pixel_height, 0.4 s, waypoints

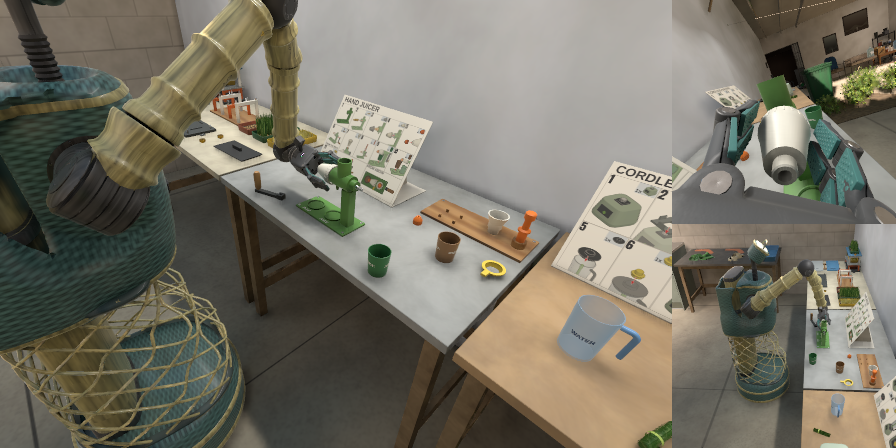R -1 436 902, 67 1 -74, -61 58 -54, 70. Base. Camera 586, 2 56 83, 100 -3 0

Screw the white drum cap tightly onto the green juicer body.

R330172151500500500477 B500500500
